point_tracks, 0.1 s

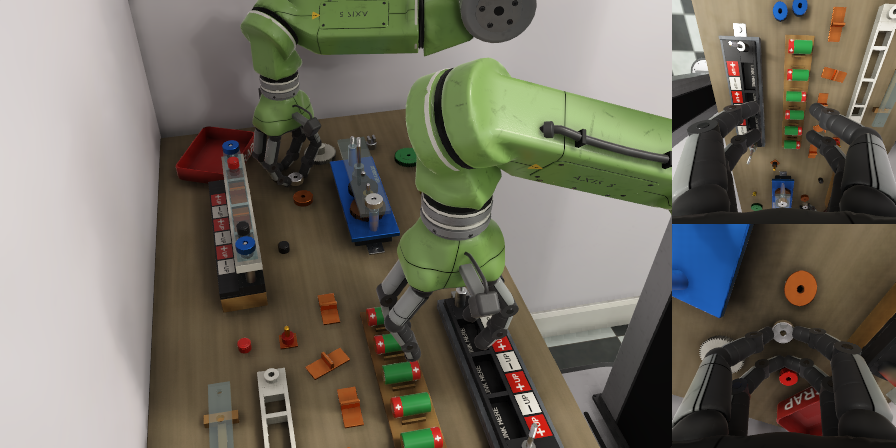R -80 -90 1118, 3 76 65, -77 44 -47, 18, tips 18 -17 146, 18 16 146, -18 6 143, -18 -6 143. L 108 107 681, 4 75 66, -98 14 -11, 56, tips 18 36 147, 18 -36 147, -18 -36 147, -18 36 147. Base. Camera 683, -3 -75 -66
0: (281.1, 106.5, 1.039)
1: (296.2, 164.7, 1.126)
2: (278.0, 173.7, 1.109)
3: (0.018, -0.017, 0.146)
4: (0.018, 0.016, 0.146)
5: (-0.018, 0.006, 0.143)
6: (-0.018, -0.006, 0.143)
10: (451.1, 242.1, 0.602)
11: (405.6, 334.8, 0.677)
12: (477.6, 322.7, 0.685)
13: (0.018, 0.036, 0.147)
14: (0.018, -0.036, 0.147)
15: (-0.018, -0.036, 0.147)
16: (-0.018, 0.036, 0.147)
base: (0.000, 0.000, 0.000)

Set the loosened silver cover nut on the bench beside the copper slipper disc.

0: (281.6, 107.2, 1.040)
1: (293.0, 167.0, 1.124)
2: (281.8, 172.6, 1.113)
3: (0.018, -0.011, 0.144)
4: (0.018, 0.007, 0.143)
5: (-0.018, 0.003, 0.141)
6: (-0.018, -0.003, 0.141)
10: (450.2, 242.6, 0.602)
11: (404.6, 335.3, 0.677)
12: (477.2, 323.0, 0.685)
